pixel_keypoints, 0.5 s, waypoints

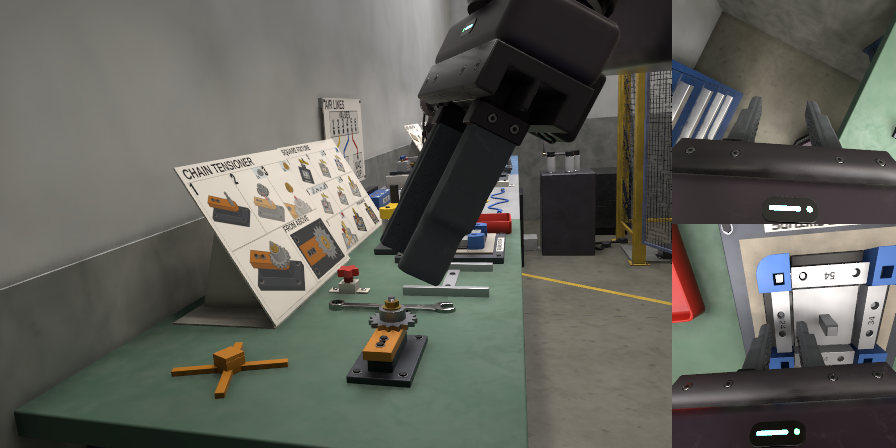R 281 -13 1320, 17 97 17, -28 21 -93, 27. L 41 9 288, -43 89 13, -7 -18 98, 48. Base. Camera 319, -8 -98 -18

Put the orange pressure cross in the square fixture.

R597398423594468446604479439 L686203496566508497594550497 B500500501
